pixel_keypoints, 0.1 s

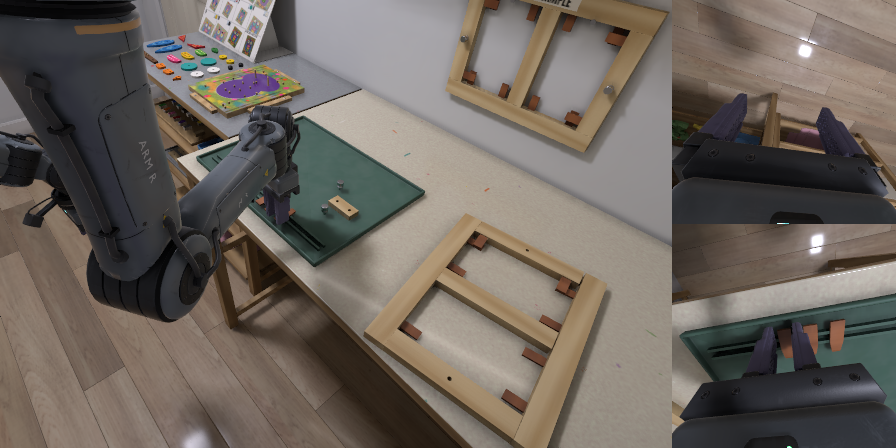R -126 -23 823, -6 72 70, -68 -54 50, 24. L -577 37 923, -6 72 69, -75 -49 44, 94. Base. Camera 1395, 6 -72 -69

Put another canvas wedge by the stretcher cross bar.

R438419506447495506435479506 L241465500 B500500500
